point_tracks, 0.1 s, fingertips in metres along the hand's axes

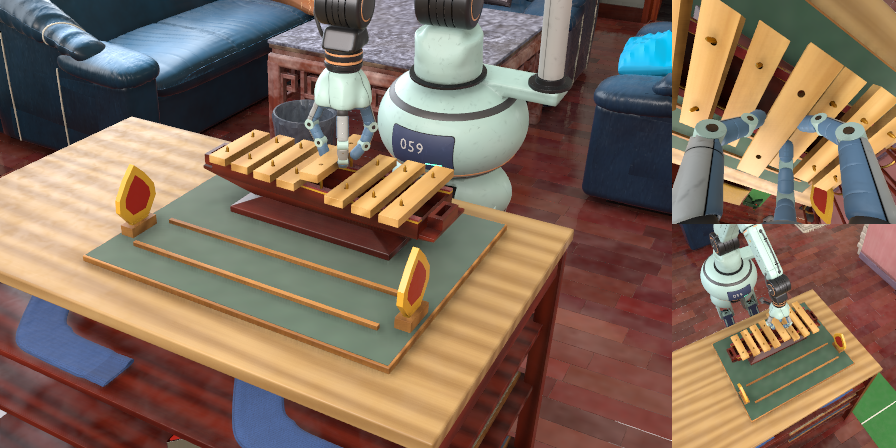R 9 -115 1358, -2 87 49, 86 26 -44, 36, tips 0 -31 147, 19 14 144, -19 14 144. Base. Camera 711, 1 -87 -49
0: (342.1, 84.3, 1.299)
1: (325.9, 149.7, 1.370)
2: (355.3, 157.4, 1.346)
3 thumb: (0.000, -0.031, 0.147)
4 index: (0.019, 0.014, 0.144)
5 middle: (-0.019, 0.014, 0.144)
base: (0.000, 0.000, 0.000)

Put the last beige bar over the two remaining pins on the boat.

0: (342.4, 88.3, 1.303)
1: (329.9, 154.3, 1.371)
2: (351.6, 160.0, 1.352)
3 thumb: (0.000, -0.021, 0.143)
4 index: (0.015, 0.009, 0.142)
5 middle: (-0.016, 0.009, 0.143)
